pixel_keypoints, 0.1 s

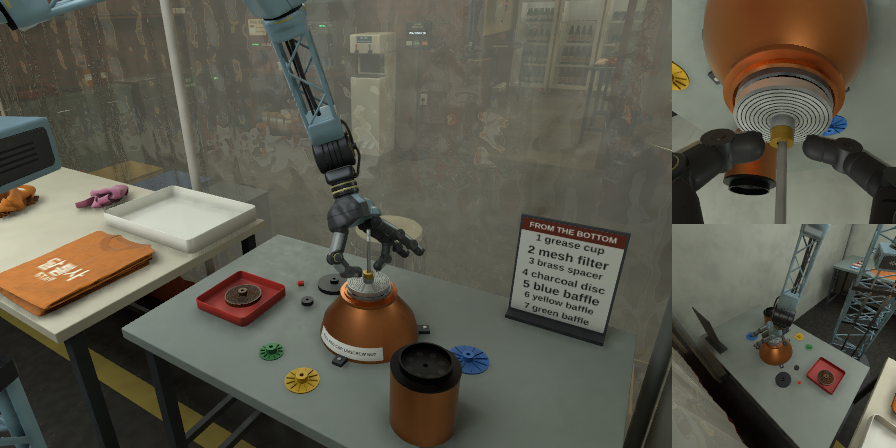R 73 107 1042, 28 96 -1, 86 -24 45, 32, tips 0 -29 158, 30 125 157, 0 26 160, -30 124 157. Camera 693, -3 -91 -42

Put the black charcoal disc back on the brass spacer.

R512470502519551504535543501t500500500i500500500m500500500r500500501
